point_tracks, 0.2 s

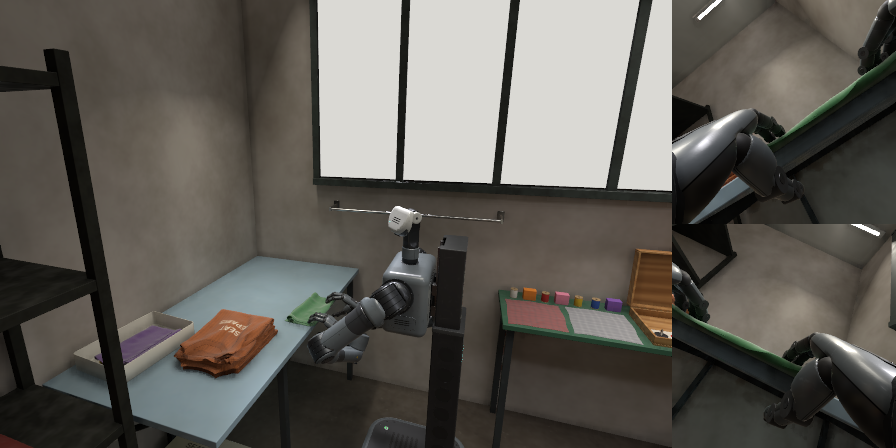R -22 427 1895, -90 41 15, -43 -90 -7, 63, tips 17 8 124, 27 85 125, 6 89 125, -16 87 121. L -90 475 1726, -82 33 47, 41 91 8, 65, tips 17 -8 124, 27 -90 125, 6 -89 125, -16 -88 121. Base. Camera 1680, -1 -97 -26
0: (352.0, 297.7, 1.877)
1: (334.2, 313.9, 1.899)
2: (327.2, 299.5, 1.892)
3: (0.017, 0.008, 0.124)
4: (0.027, 0.085, 0.125)
5: (0.006, 0.089, 0.125)
6: (-0.016, 0.087, 0.121)
10: (336.8, 319.8, 1.670)
11: (319.4, 333.3, 1.730)
12: (311.8, 317.1, 1.723)
13: (0.017, -0.008, 0.124)
14: (0.027, -0.090, 0.125)
15: (0.006, -0.089, 0.125)
16: (-0.016, -0.088, 0.121)
base: (0.000, 0.000, 0.000)

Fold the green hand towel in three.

0: (352.3, 299.0, 1.878)
1: (333.2, 313.3, 1.900)
2: (327.6, 299.7, 1.892)
3: (0.017, 0.011, 0.124)
4: (0.027, 0.082, 0.125)
5: (0.006, 0.084, 0.125)
6: (-0.015, 0.084, 0.121)
10: (337.5, 321.2, 1.671)
11: (318.7, 332.5, 1.732)
12: (312.6, 317.3, 1.723)
13: (0.017, -0.011, 0.124)
14: (0.027, -0.086, 0.125)
15: (0.006, -0.084, 0.125)
16: (-0.016, -0.083, 0.121)
